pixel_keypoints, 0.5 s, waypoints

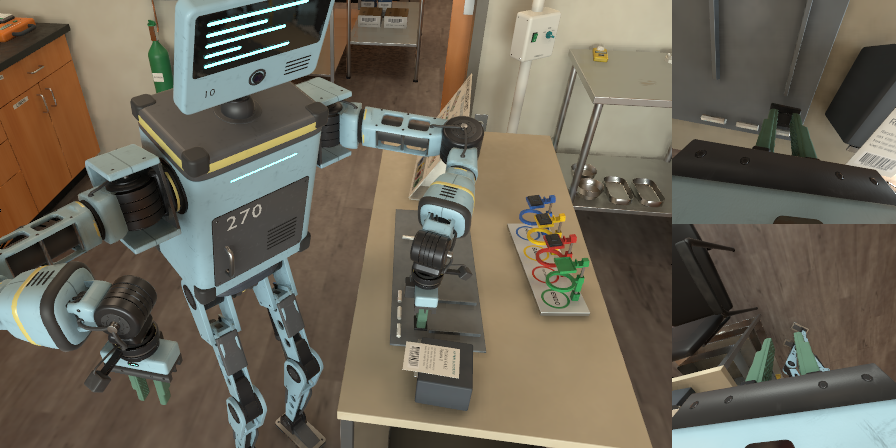R -310 289 927, 0 80 60, -98 -13 17, 29. L 197 218 1260, 0 80 61, -11 60 -79, 19. Base. Camera 992, -1 -80 -60

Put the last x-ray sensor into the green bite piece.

R304681500 L659522492654587498652578487 B500500500
